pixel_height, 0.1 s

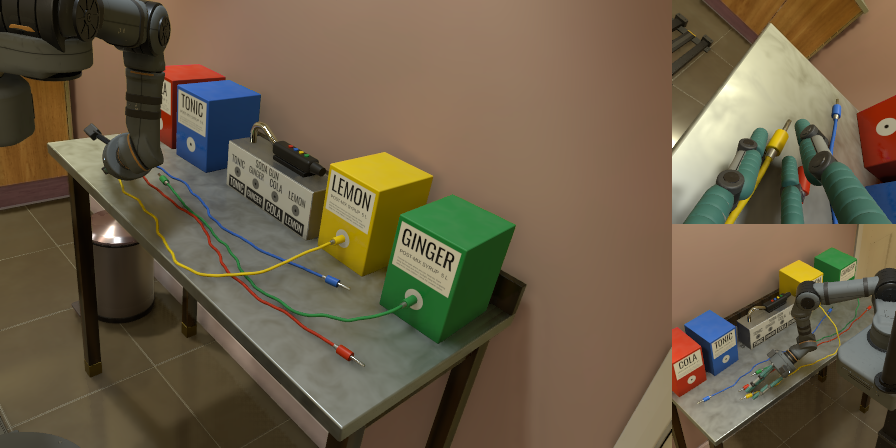R -456 581 1239, -45 47 76, -24 -88 40, 34. Camera 605, 7 47 88, 99 -15 0

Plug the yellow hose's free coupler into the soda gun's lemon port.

R114164021500501500476
